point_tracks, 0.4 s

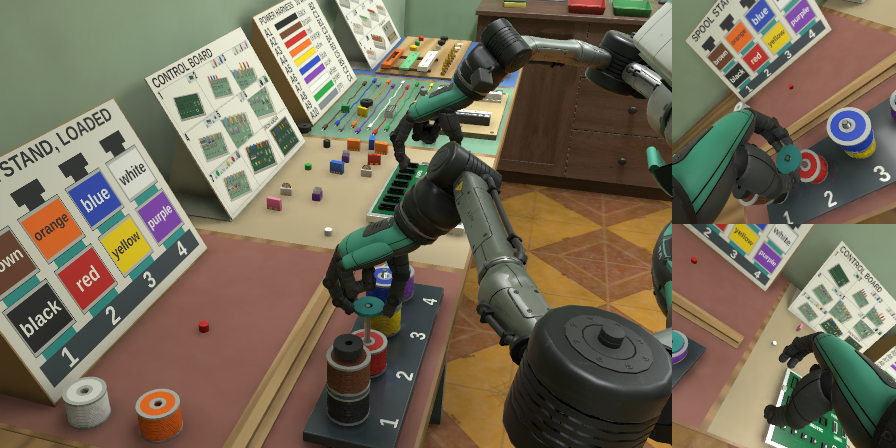R 149 -101 1175, 0 88 47, -95 -14 28, 61, tips 15 9 124, 23 85 125, 6 84 125, -10 40 66, -21 39 60. L 41 100 907, -1 89 46, 96 14 -25, 33, tips 15 -21 125, 24 -69 126, 6 -69 126, -10 -43 56, -22 -42 51. Base. Camera 1436, 0 -88 -47
0: (430.6, 90.1, 1.119)
1: (450.9, 164.4, 1.163)
2: (402.3, 158.5, 1.186)
3: (0.015, 0.009, 0.124)
4: (0.023, 0.085, 0.125)
5: (0.006, 0.084, 0.125)
6: (-0.010, 0.040, 0.066)
7: (-0.021, 0.039, 0.060)
10: (370.5, 217.3, 0.851)
11: (387.8, 305.7, 0.900)
12: (347.1, 298.6, 0.913)
13: (0.015, -0.021, 0.125)
14: (0.024, -0.069, 0.126)
15: (0.006, -0.069, 0.126)
16: (-0.010, -0.043, 0.056)
17: (-0.022, -0.042, 0.051)
base: (0.000, 0.000, 0.000)

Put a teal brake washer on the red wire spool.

0: (430.7, 90.1, 1.119)
1: (450.9, 164.4, 1.163)
2: (402.4, 158.4, 1.186)
7: (-0.021, 0.039, 0.059)
10: (370.7, 233.3, 0.862)
11: (381.9, 318.8, 0.912)
12: (353.0, 313.6, 0.922)
13: (0.016, -0.032, 0.123)
14: (0.024, -0.063, 0.124)
15: (0.006, -0.064, 0.124)
16: (-0.010, -0.042, 0.056)
17: (-0.021, -0.041, 0.052)
